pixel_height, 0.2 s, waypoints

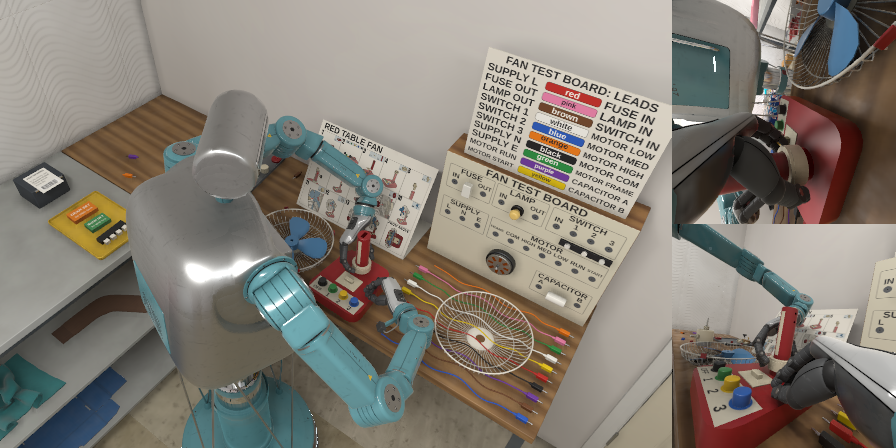R 121 1228 947, -59 66 47, 11 -51 86, 0, tips 15 41 124, 22 50 125, 4 50 124. L 100 1214 1045, 36 82 -46, 78 0 62, 64, tips 15 -7 124, 22 -87 126, 4 -86 125. Base. Camera 1281, 2 71 70, 100 -2 0

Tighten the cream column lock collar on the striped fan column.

R368291050499500500500t501502499i499498499m500500500 L360261067501486501499t500500500i500501500m500499500 B500500500
